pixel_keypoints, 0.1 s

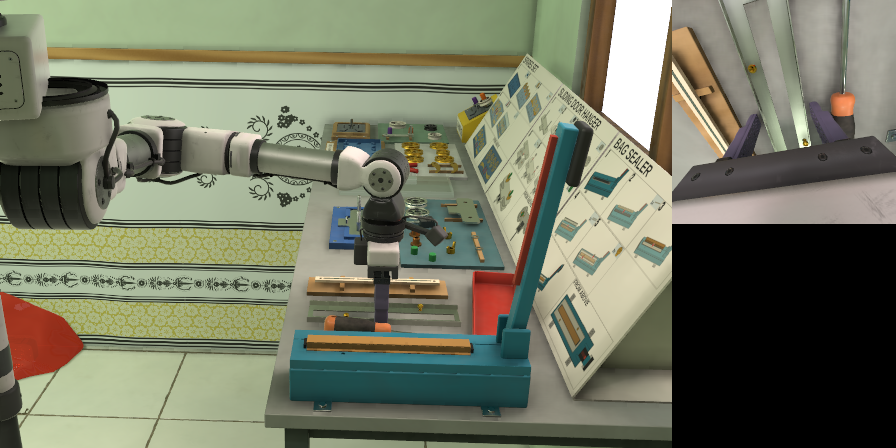R 72 132 1298, -1 94 35, -4 35 -93, 69. Base. Camera 1423, 1 -93 -36

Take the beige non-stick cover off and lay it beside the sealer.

R546502495543588495544625495 B500500500
